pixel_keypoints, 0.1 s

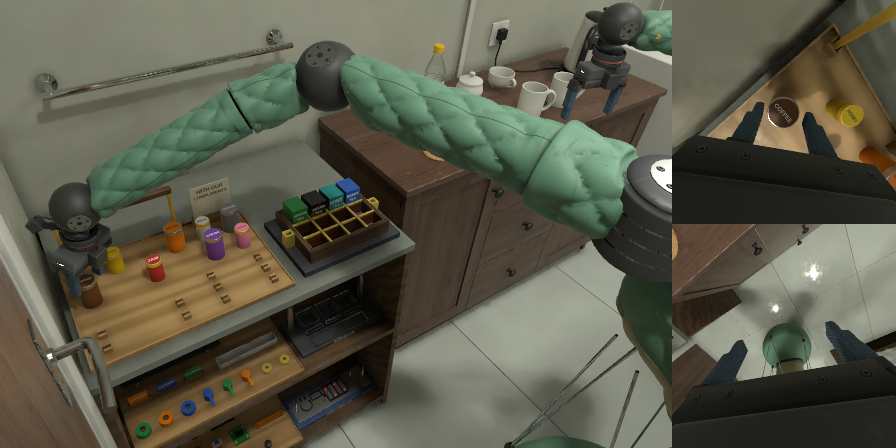R 608 -273 1263, -3 76 65, 96 -15 22, 110. L -510 114 1067, -24 69 68, 34 -60 73, 54. Base. Camera 1609, 3 -76 -65

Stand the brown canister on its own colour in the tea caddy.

R766260500 L248527506
